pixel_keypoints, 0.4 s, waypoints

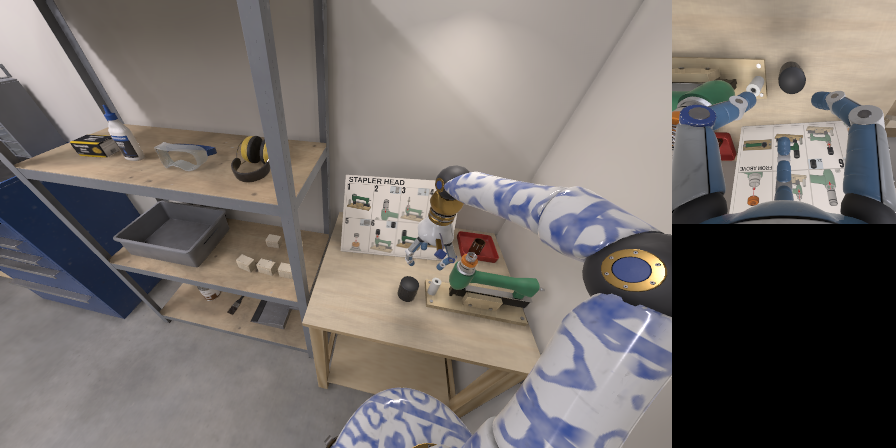R 257 97 693, 0 74 67, -75 -44 49, 71, tips 0 -44 147, 37 22 147, -38 22 147. Head 18 42. Camera 732, 0 -74 -67

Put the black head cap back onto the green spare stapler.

R582546618589594610559571601t500500500i500500500m500500500
